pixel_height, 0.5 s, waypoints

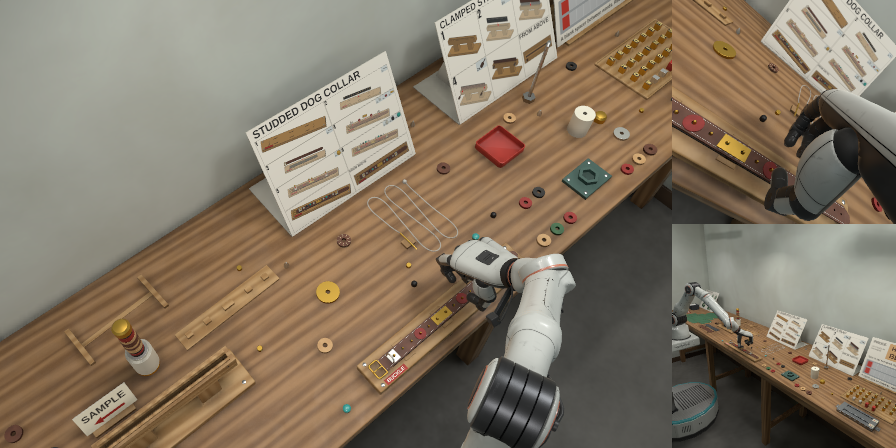R 287 1305 647, -2 100 5, -65 -5 76, 21, tips 24 36 155, 24 96 157, 9 61 105, -14 57 94, -31 56 84. Base. Camera 1361, 0 85 53, 100 0 0

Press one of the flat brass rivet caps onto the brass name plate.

R380254088500553501501t500500500i500500500m500500500r500500500l501500501 B500500500
